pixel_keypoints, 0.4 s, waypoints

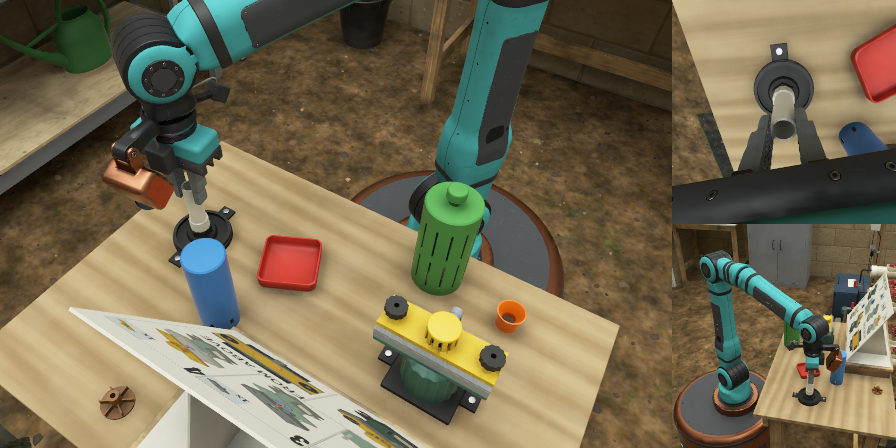R -217 -49 812, -1 65 76, 90 33 -27, 24. Camera 695, 1 -65 -76

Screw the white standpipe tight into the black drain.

R338355501356436508355462494
